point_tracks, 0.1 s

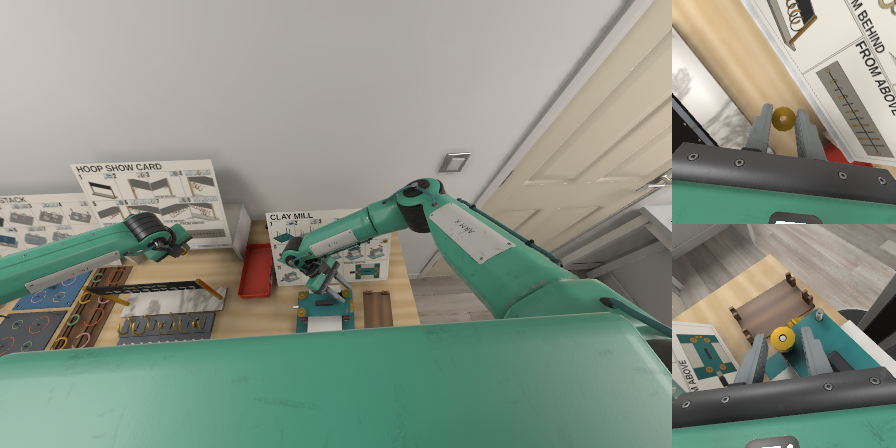R 26 220 720, 69 66 30, -47 72 -51, 38. L -512 86 740, -23 33 91, 66 -63 40, 26. Base. Camera 838, 0 -58 -82
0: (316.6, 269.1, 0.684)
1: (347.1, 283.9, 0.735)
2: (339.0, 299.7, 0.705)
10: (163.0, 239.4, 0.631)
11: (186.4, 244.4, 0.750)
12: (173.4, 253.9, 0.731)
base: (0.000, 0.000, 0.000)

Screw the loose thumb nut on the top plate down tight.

0: (320.5, 269.3, 0.670)
1: (347.7, 284.1, 0.735)
2: (339.6, 299.9, 0.705)
10: (163.0, 239.4, 0.630)
11: (182.9, 247.0, 0.744)
12: (177.2, 251.1, 0.736)
